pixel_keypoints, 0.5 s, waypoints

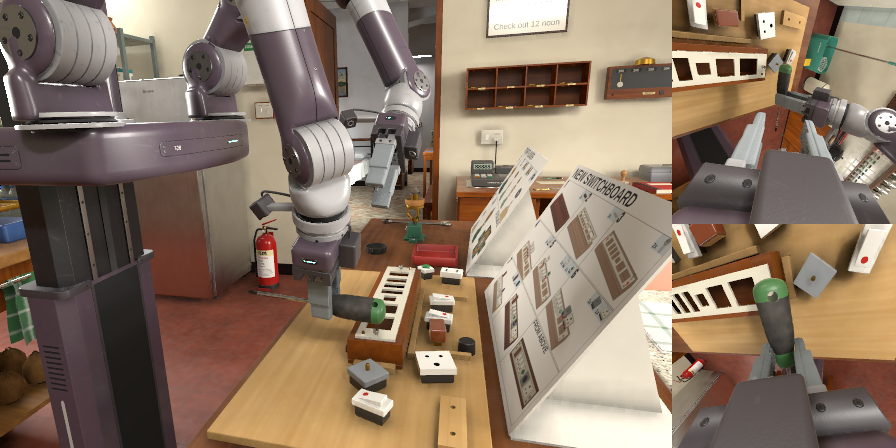R -14 106 594, 2 83 56, -28 55 -79, 27. L 67 -53 673, -28 85 -45, -22 -51 -83, 47. Base. Camera 363, -3 -97 -24

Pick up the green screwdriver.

R491489493502573499509587539 L558363500538429500544466500 B500500500
